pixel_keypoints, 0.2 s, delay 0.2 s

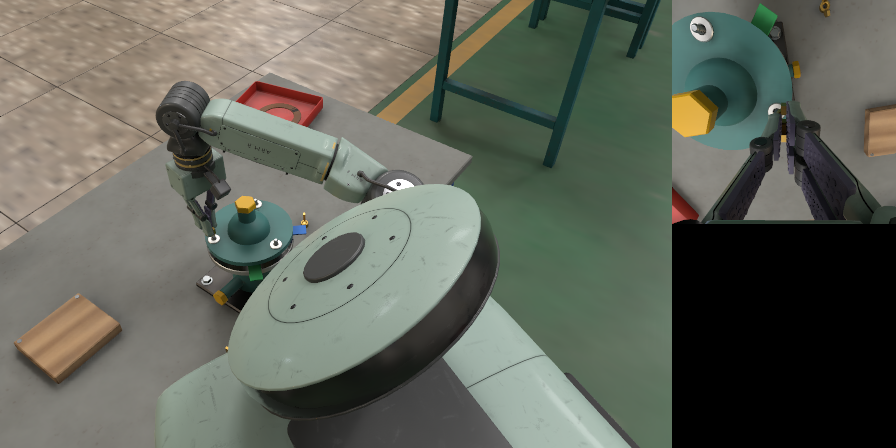R -238 -4 1122, 0 71 71, -73 48 -49, 4. Base. Camera 1004, 0 -70 -71

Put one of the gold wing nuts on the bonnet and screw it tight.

R364420512379489511370496513 B500500500
